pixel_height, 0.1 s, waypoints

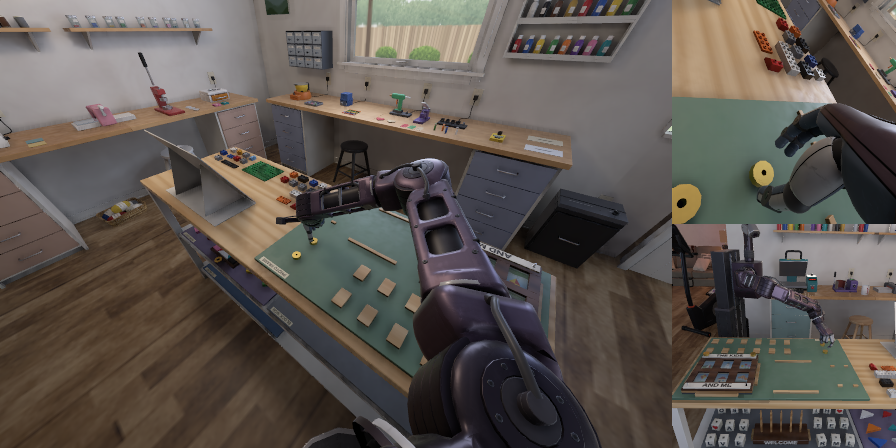R -82 499 531, 0 100 0, -4 0 100, 40, tips 13 13 105, 20 66 105, 5 66 106, -8 34 55, -18 33 50. Base. Camera 565, 0 65 76, 100 0 0

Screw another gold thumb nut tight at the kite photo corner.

R311234056500499500499t499500500i500500500m500500500r500500500l501500500 B500500500
